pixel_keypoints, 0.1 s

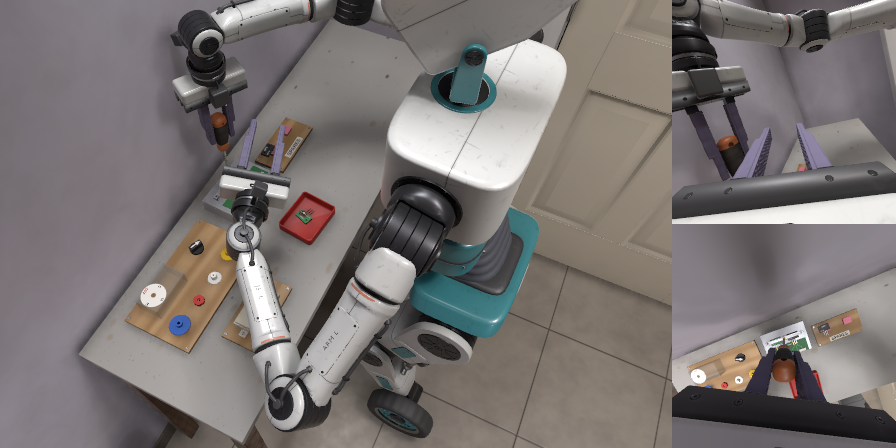R -242 -190 1173, -5 51 86, 83 -45 32, 33. L -140 -192 1145, 11 -87 48, 98 18 11, 47. Base. Camera 1887, -1 -53 -85

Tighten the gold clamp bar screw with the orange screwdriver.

R376303500381368503386359497 L421431500
